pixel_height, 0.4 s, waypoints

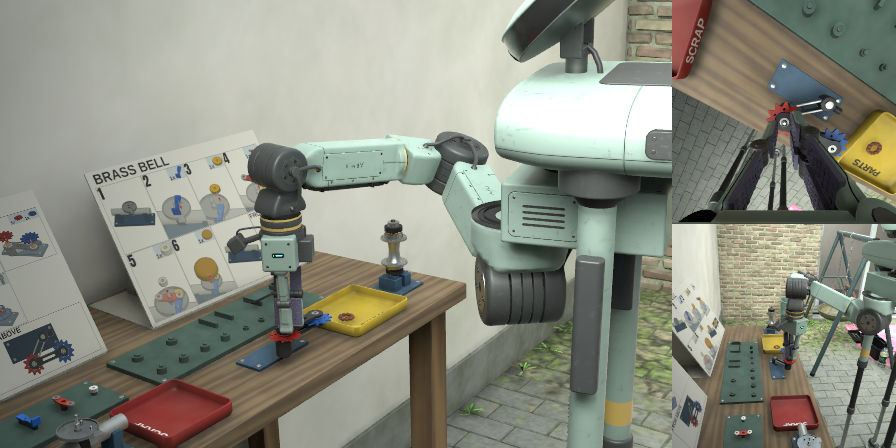R -103 595 1391, 0 100 0, 12 0 99, 15. Camera 675, -1 30 95, 100 4 0

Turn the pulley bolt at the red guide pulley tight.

R285316080500386500500
